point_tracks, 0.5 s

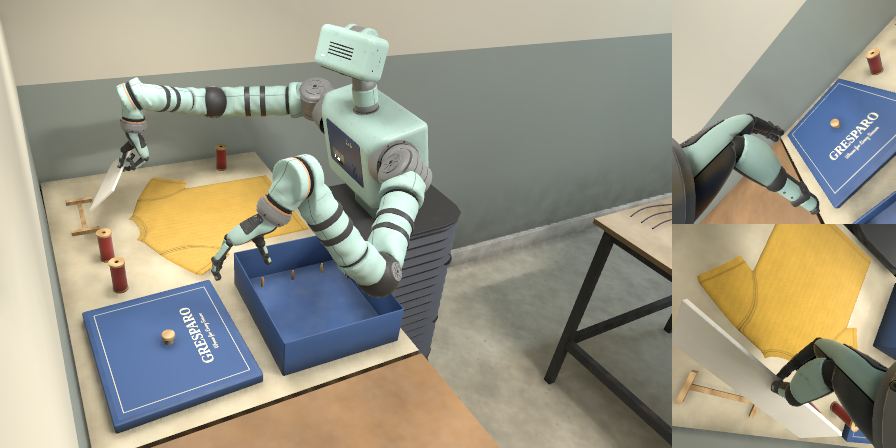R -565 -151 1533, -73 63 26, 68 63 37, 0, tips 12 34 103, 14 46 104, 5 38 53. L -173 78 1074, -9 83 55, 89 -19 42, 81, tips 13 10 103, 18 -89 104, 3 -90 105. Base. Camera 923, 8 -83 -55
0: (151.0, 135.4, 1.501)
1: (118.6, 163.3, 1.529)
2: (124.8, 168.3, 1.536)
3: (0.012, 0.034, 0.103)
4: (0.014, 0.046, 0.104)
5: (0.005, 0.038, 0.053)
10: (241.7, 210.6, 1.008)
11: (267.2, 259.3, 1.095)
12: (215.4, 271.0, 1.053)
13: (0.013, 0.010, 0.103)
14: (0.018, -0.089, 0.104)
15: (0.003, -0.090, 0.105)
base: (0.000, 0.000, 0.000)

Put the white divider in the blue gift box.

0: (168.5, 129.6, 1.462)
1: (139.9, 160.0, 1.505)
2: (146.0, 165.1, 1.508)
3: (0.018, 0.061, 0.087)
4: (0.020, 0.018, 0.087)
10: (241.7, 210.6, 1.008)
11: (267.2, 259.4, 1.095)
12: (215.4, 271.1, 1.052)
